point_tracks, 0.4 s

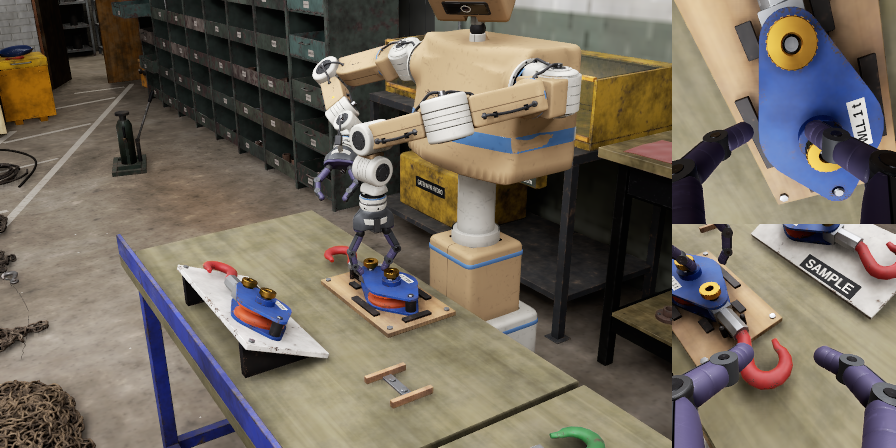R -5 -72 1877, -18 83 -52, -97 -5 24, 46, tips 0 -31 146, 0 31 147. L 87 99 1664, 4 93 38, 98 -11 18, 39, tips 0 24 144, 0 -32 147. Base. Camera 807, -4 -93 -37
0: (341.0, 158.4, 1.940)
1: (345.3, 195.6, 1.869)
2: (320.6, 194.4, 1.885)
3: (0.000, -0.031, 0.146)
4: (0.000, 0.031, 0.147)
10: (372.3, 217.6, 1.619)
11: (385.7, 264.8, 1.670)
12: (360.7, 267.9, 1.659)
13: (0.000, 0.024, 0.144)
14: (0.000, -0.032, 0.147)
base: (0.000, 0.000, 0.000)

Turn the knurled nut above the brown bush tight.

0: (341.3, 158.5, 1.937)
1: (345.6, 195.8, 1.867)
2: (321.0, 194.7, 1.882)
10: (384.7, 222.1, 1.598)
11: (400.9, 269.3, 1.650)
12: (370.2, 273.4, 1.637)
13: (0.000, 0.037, 0.146)
